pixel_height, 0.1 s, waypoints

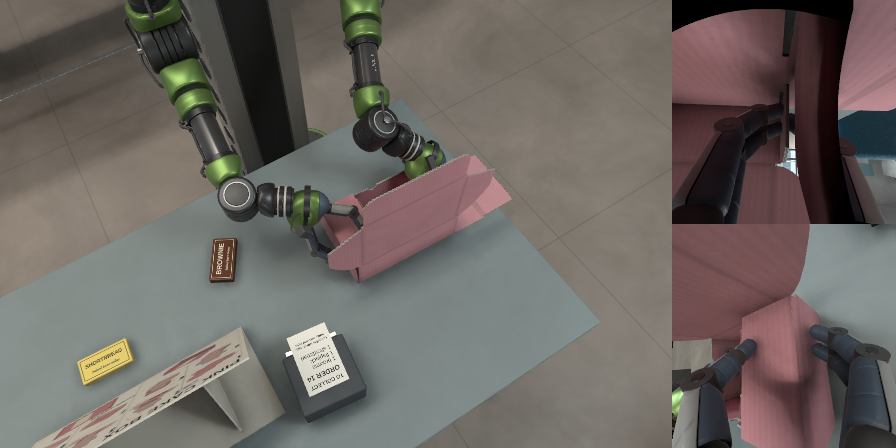R -14 922 463, 70 63 -33, -71 59 -38, 59, tips 0 -39 146, 12 36 146, -12 38 146. L 190 968 563, 38 69 -61, 87 -5 48, 0, tips 0 7 144, 12 -7 146, -12 -6 146. Base. Camera 1004, -4 87 48, 100 4 0

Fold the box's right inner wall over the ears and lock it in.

R352242076488501519492t500506499i500497500m500495500 L442211030498499498500t500476485i500519490m500518490 B500500501
